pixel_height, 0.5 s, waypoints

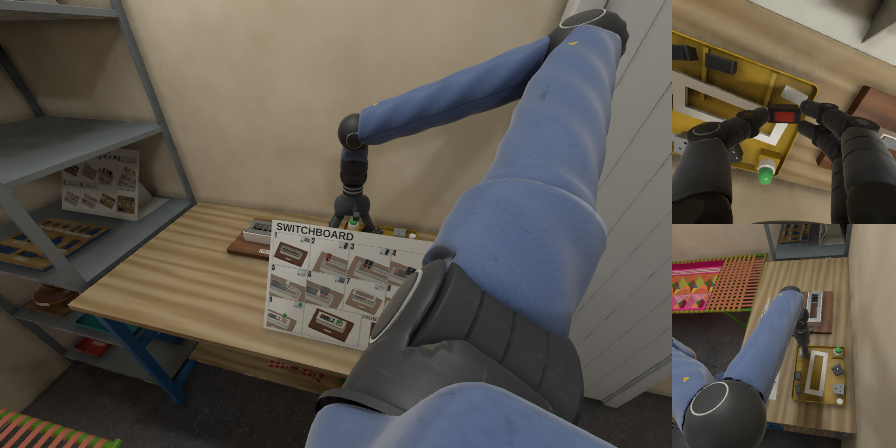R 47 550 669, -1 100 0, -100 -1 -5, 38, tips 0 -31 176, 15 30 178, -15 30 178. Head -58 36. Camera 648, 0 59 81, 100 0 0

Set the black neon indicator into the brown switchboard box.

R327232105500464500485t500514496i500489497m500489497 E501500
